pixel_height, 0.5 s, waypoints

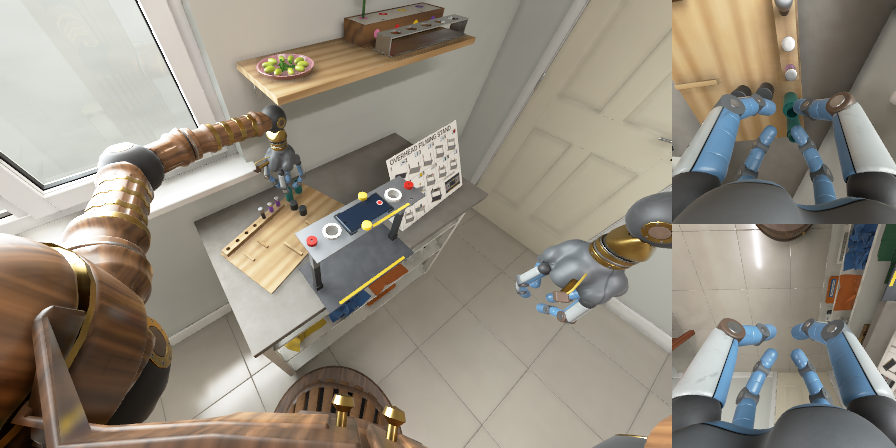R 480 559 221, 0 100 0, 19 0 98, 38, tips 0 -29 179, 28 0 179, 0 29 178, -28 0 179. L -201 697 744, 0 100 -1, -100 0 -4, 42, tips 0 32 178, 29 0 178, 0 -30 178, -29 0 177. Base. Camera 808, 0 79 61, 100 0 0

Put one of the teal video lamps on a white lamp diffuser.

R539294250500500500501t500500500i501500500m500499499r501500500 L285183102501500500505t500501500i503500501m500497501r497500501 B500500500
